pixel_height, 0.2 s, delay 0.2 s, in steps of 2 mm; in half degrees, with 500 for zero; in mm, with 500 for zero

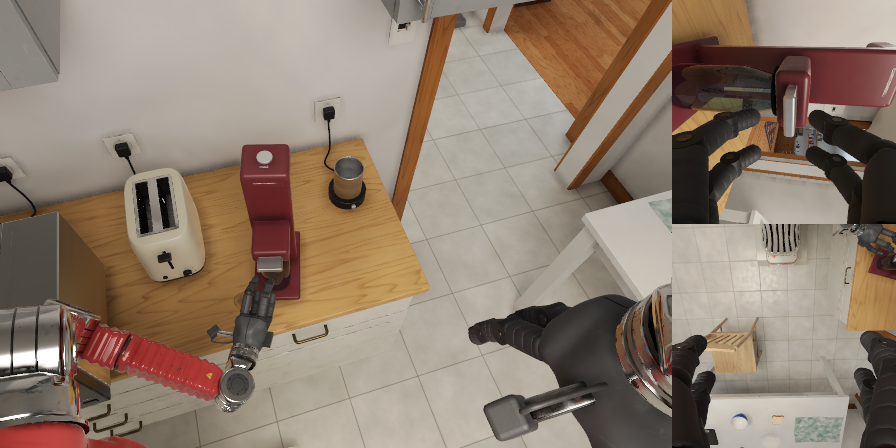R 170 367 63, 0 100 0, -30 0 95, 126, tips 18 -74 147, 18 74 147, -18 74 147, -18 -74 147. L -137 984 440, 16 14 98, 3 -99 14, 40, tips 18 28 147, 18 -28 146, -18 -28 146, -18 29 146. Camera 1986, 3 84 53, 100 -3 0

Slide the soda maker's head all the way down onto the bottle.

R546416810 L261296501500500500501t500500500i500500500m500501500r500500500
